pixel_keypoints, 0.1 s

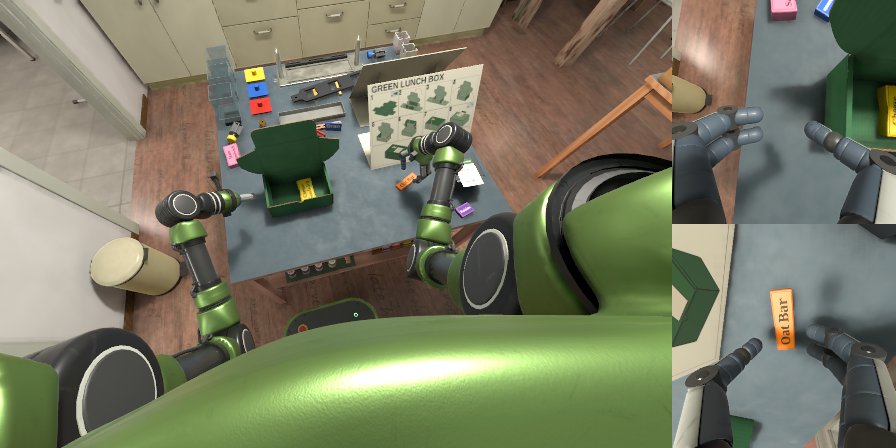R 273 -189 904, -1 41 91, 64 70 -31, 48, tips 0 -33 146, 12 32 146, -12 33 146. L -327 -75 800, -14 -12 98, 97 -22 11, 40, tips 0 29 130, 12 -28 131, -12 -28 131. Base. Camera 821, 0 -41 -91

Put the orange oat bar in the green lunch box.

R582393518566418514578433518t500500500i500500500m500500500 L387465500407461499391466501t500500499i500500500m500500500 B500500500
